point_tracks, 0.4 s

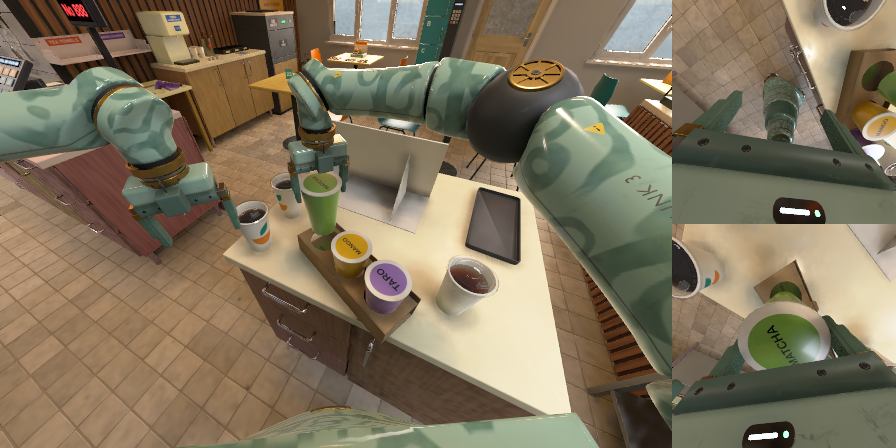R -36 -77 527, 0 70 72, 93 -27 26, 99. L -251 12 419, 1 70 71, 93 -27 25, 110. Base. Camera 564, 0 -70 -71
0: (316.9, 141.4, 0.441)
1: (295.3, 196.3, 0.511)
2: (343.0, 184.7, 0.542)
10: (165.9, 174.8, 0.334)
11: (237.2, 220.2, 0.436)
12: (162.3, 239.7, 0.403)
base: (0.000, 0.000, 0.000)

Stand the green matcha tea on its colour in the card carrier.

0: (318.8, 153.2, 0.459)
1: (298.5, 204.3, 0.531)
2: (343.0, 193.0, 0.561)
10: (164.4, 174.2, 0.334)
11: (235.7, 220.0, 0.436)
12: (160.4, 239.3, 0.402)
